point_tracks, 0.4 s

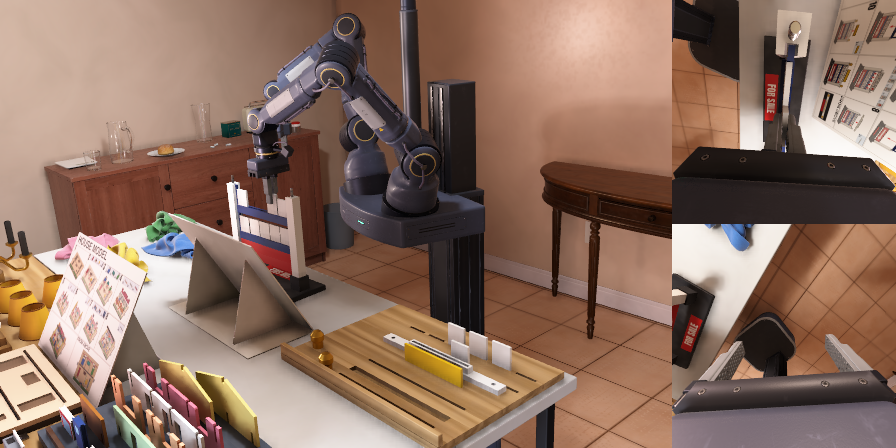R -189 -228 2293, 7 95 29, 19 -30 94, 110. L -180 -70 1892, 7 95 29, -75 24 -62, 5. Base. Camera 737, -7 -95 -29
0: (276.3, 120.9, 2.258)
1: (274.4, 160.1, 2.233)
2: (284.5, 152.2, 2.354)
10: (266.6, 156.1, 1.857)
11: (267.3, 199.0, 1.885)
12: (274.4, 197.0, 1.900)
base: (0.000, 0.000, 0.000)

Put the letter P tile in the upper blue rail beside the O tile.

0: (276.4, 120.9, 2.258)
1: (274.4, 160.1, 2.233)
2: (284.5, 152.2, 2.354)
10: (266.9, 159.4, 1.859)
11: (268.3, 202.0, 1.888)
12: (274.0, 200.4, 1.901)
